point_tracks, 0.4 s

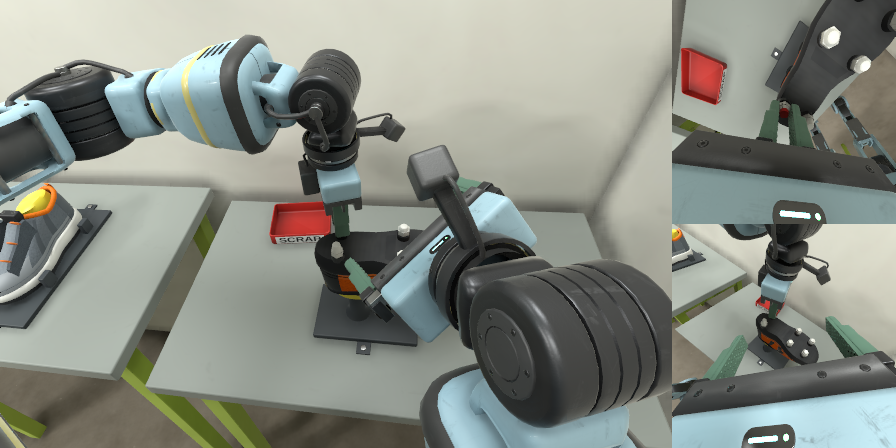R 64 5 392, -24 -25 94, 73 -68 1, 110. L 7 -2 585, 9 69 72, 18 70 -69, 15. Base. Camera 638, -9 -69 -72
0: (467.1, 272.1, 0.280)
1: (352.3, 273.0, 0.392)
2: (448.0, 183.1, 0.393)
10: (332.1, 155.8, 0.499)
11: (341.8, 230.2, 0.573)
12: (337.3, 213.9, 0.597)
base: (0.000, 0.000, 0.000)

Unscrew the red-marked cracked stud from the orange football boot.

0: (466.4, 272.5, 0.280)
1: (351.7, 273.3, 0.392)
2: (447.5, 183.4, 0.393)
10: (332.0, 154.0, 0.497)
11: (347.6, 222.8, 0.578)
12: (330.6, 218.0, 0.588)
